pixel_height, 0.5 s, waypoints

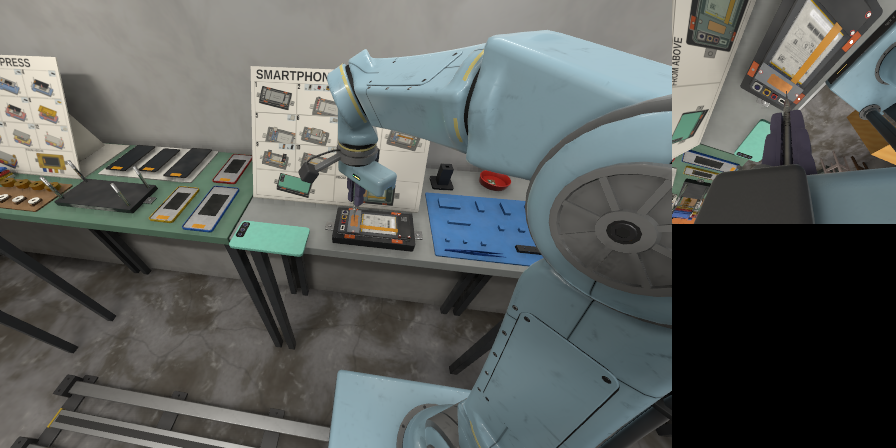R 37 320 386, 1 100 0, 64 -1 -77, 7. Base. Head 8 46. Camera 425, 0 72 70, 100 0 0

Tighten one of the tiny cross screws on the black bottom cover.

R352203105499401500494 B500500500
